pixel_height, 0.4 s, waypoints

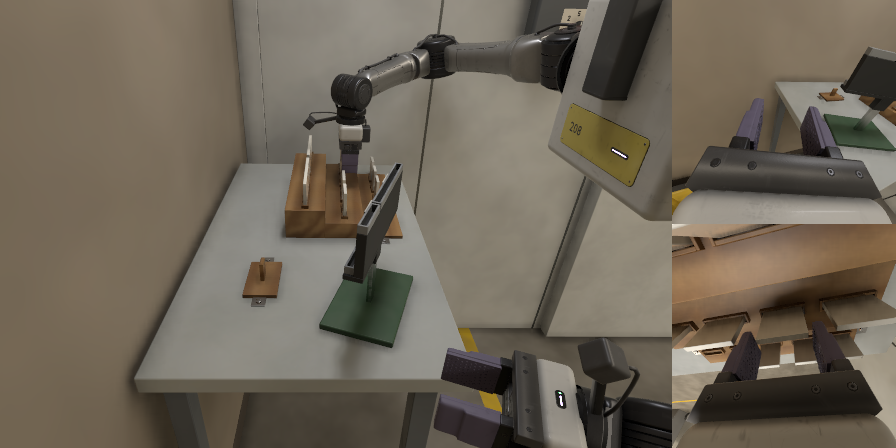R 40 380 967, 0 100 0, -2 0 100, 65. L 119 331 260, -94 -1 33, 33 0 94, 48. Base. Camera 474, 1 50 87, 100 -2 0

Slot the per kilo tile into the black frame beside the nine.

R348161093500500500460
